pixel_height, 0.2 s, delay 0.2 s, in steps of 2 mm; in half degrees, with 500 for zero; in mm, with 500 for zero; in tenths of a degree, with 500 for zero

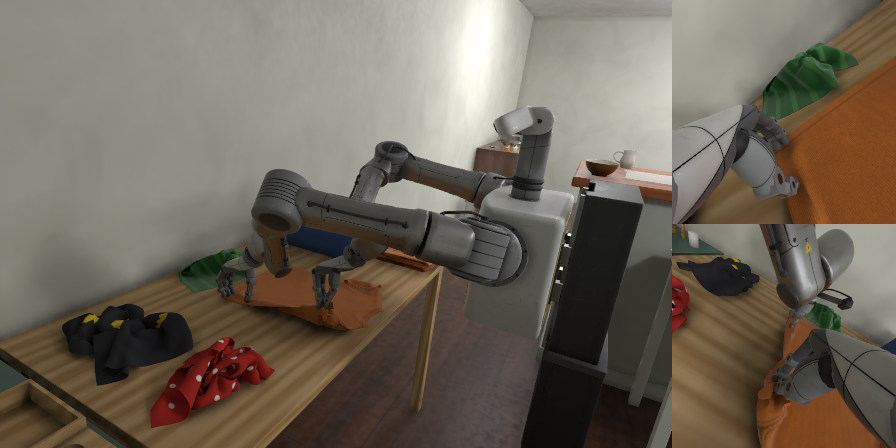R 5 573 1080, -8 99 -13, -87 0 50, 0, tips 17 43 134, 26 54 136, 2 52 135, -12 50 130. L -245 627 1206, -2 100 2, 86 3 -50, 50, tips 13 -17 134, 25 -84 135, 7 -84 136, -11 -85 132. Base. Camera 1426, 2 31 95, 100 -7 0

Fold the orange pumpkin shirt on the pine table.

R322302426t506542476i491474486m503490494r500502501 L238295396500500500501t500501500i500500500m500500500r500500500
